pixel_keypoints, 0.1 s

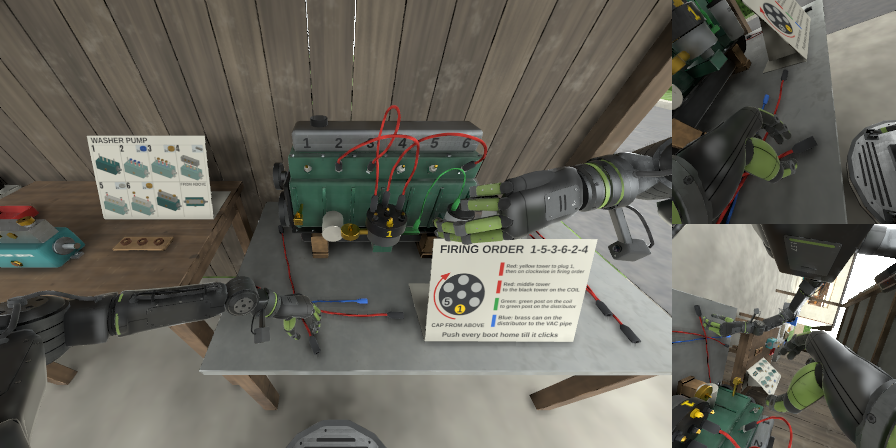R 194 -13 363, -58 -4 81, -74 43 -51, 68, tips 15 5 124, 24 88 125, 6 88 125, -10 40 66, -22 39 60. L -83 292 611, 13 85 51, -88 33 -33, 32, tips 15 -23 124, 24 -70 126, 6 -70 125, -10 -41 66, -22 -39 59. Base. Head 0 41. Camera 677, 0 -75 -66

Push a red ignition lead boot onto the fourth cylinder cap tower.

R720489501631470504603506497t500500500i500500500m500500500r500500500l500500500 L462619502462669502480655502t500500500i500501500m500500500r500500500l500499500 B500500500
